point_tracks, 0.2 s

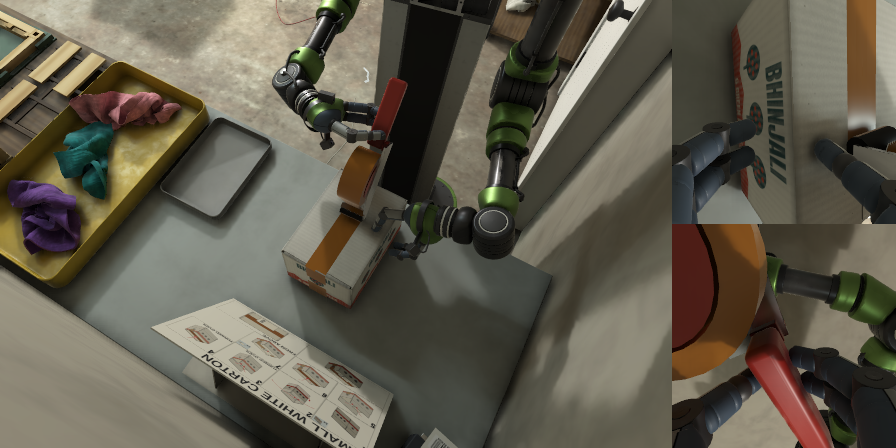R 86 -181 896, 91 31 -26, 40 -60 69, 17, tips 0 -19 145, 12 12 146, -12 19 147. L 111 30 1001, -56 29 78, -66 -72 -21, 45, tips 0 33 146, 12 -30 147, -12 -30 147. Base. Camera 1062, -1 -44 -90
0: (323.3, 112.8, 0.928)
1: (376.8, 133.2, 0.884)
2: (383.3, 124.2, 0.909)
3: (0.000, -0.019, 0.145)
4: (0.012, 0.012, 0.146)
5: (-0.012, 0.019, 0.147)
10: (427.0, 220.8, 0.908)
11: (377.2, 226.3, 0.994)
12: (396.6, 248.1, 1.007)
13: (0.000, 0.033, 0.146)
14: (0.012, -0.030, 0.147)
15: (-0.012, -0.030, 0.147)
base: (0.000, 0.000, 0.000)

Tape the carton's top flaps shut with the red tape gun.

0: (332.7, 102.7, 0.945)
1: (387.0, 120.4, 0.907)
2: (390.5, 115.5, 0.922)
3: (0.000, 0.013, 0.128)
4: (0.012, -0.002, 0.140)
5: (-0.012, -0.017, 0.127)
10: (425.4, 221.2, 0.914)
11: (379.3, 230.1, 1.003)
12: (394.5, 246.6, 1.013)
13: (0.000, 0.018, 0.143)
